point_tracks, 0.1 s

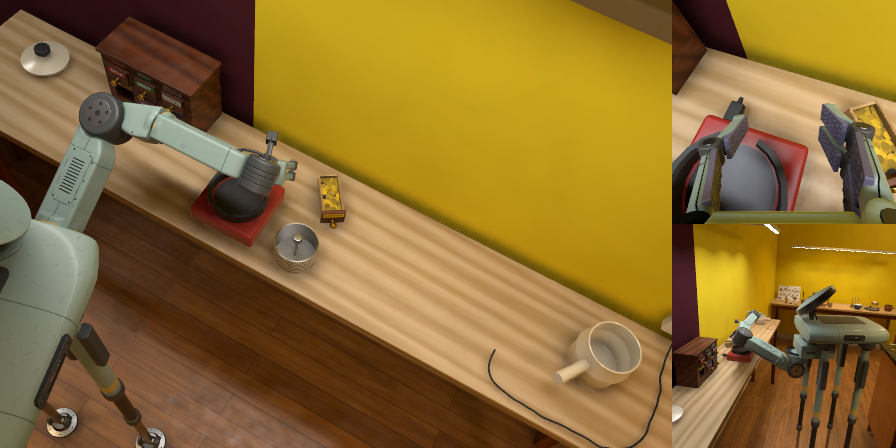R -151 -140 1534, 1 -17 99, 98 20 2, 78. Base. Camera 1377, 12 -50 -86
0: (265.8, 168.6, 1.416)
1: (251.6, 160.1, 1.533)
2: (292.1, 168.3, 1.535)
base: (0.000, 0.000, 0.000)

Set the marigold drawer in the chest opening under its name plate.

0: (294.2, 173.6, 1.421)
1: (275.9, 168.6, 1.538)
2: (316.5, 175.1, 1.542)
